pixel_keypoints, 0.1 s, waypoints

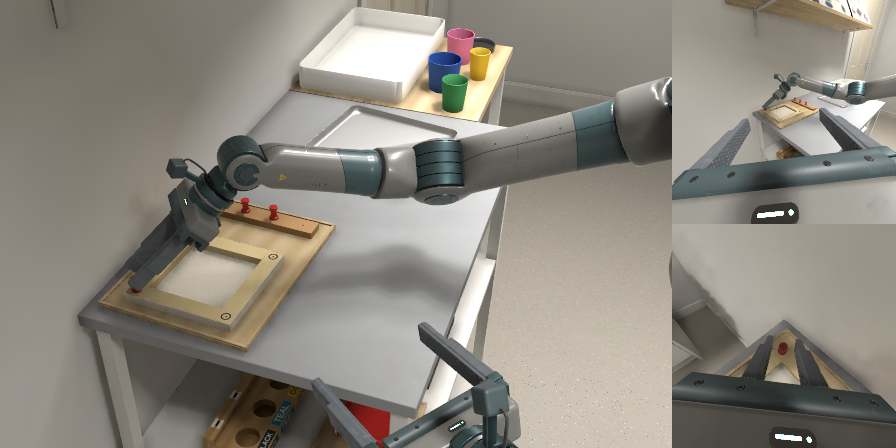R -329 80 1342, -70 68 21, -30 -55 78, 40. L 45 154 897, -48 -37 79, 86 -39 34, 128. Base. Camera 1726, 0 -81 -58

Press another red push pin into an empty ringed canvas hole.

R391448521345536521340506521 L603798500594662500482753500 B500500500
